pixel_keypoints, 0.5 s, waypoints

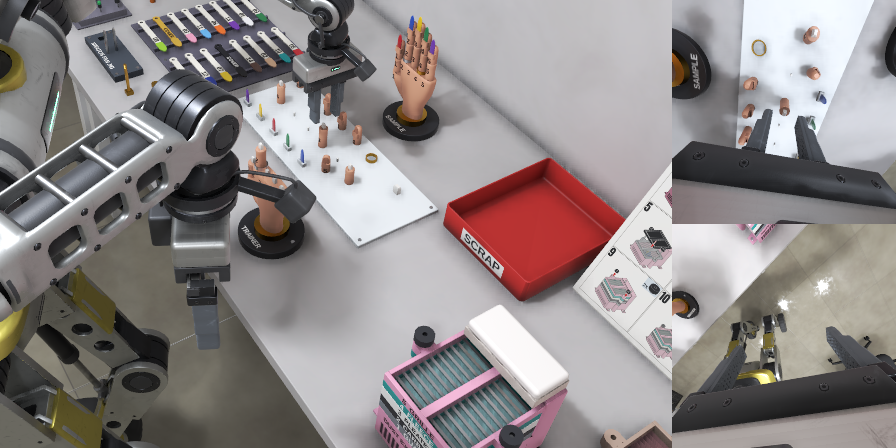R -123 61 766, -6 69 72, 10 72 -68, 110. L -19 -199 1400, -5 69 72, -84 36 -41, 32. Base. Camera 1758, 6 -69 -72

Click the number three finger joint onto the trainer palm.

L489290532474377530498364530 B500500500
